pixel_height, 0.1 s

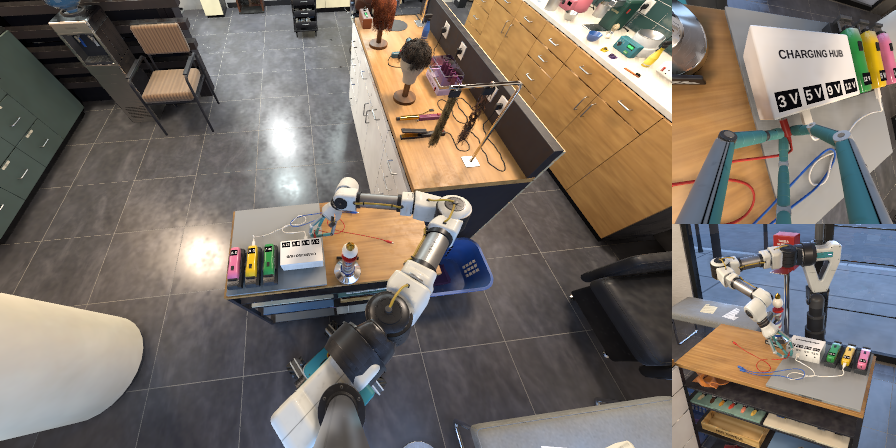R -94 978 498, -46 86 -23, -75 -25 61, 3, tips 0 -5 197, 12 9 199, -4 2 199. Base. Head -42 60. Camera 1027, 0 87 49, 100 0 0

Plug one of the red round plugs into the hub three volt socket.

R315236048500500500541t500525489i463476479m537481478 B500500500 E500500
